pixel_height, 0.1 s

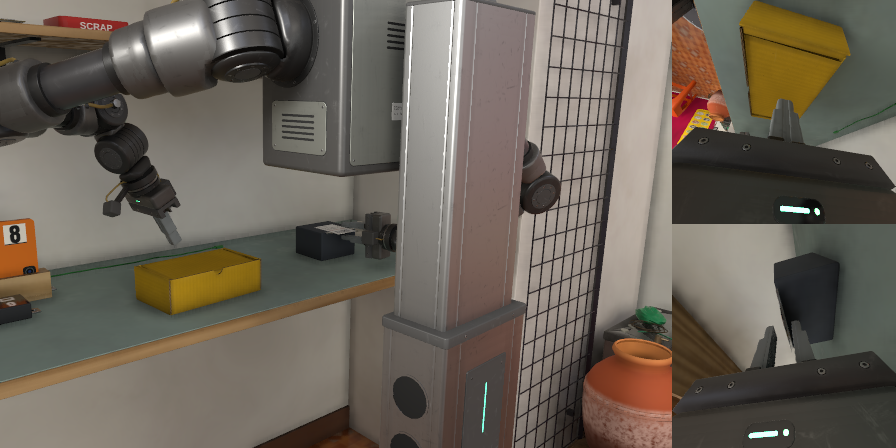R 35 337 1492, -78 4 62, 2 100 -3, 23. L -321 281 1155, 33 88 35, -73 0 69, 0. Base. Camera 415, 0 21 98, 100 -2 0

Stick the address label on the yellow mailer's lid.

R346230078500500500496 L173237134 B500500500
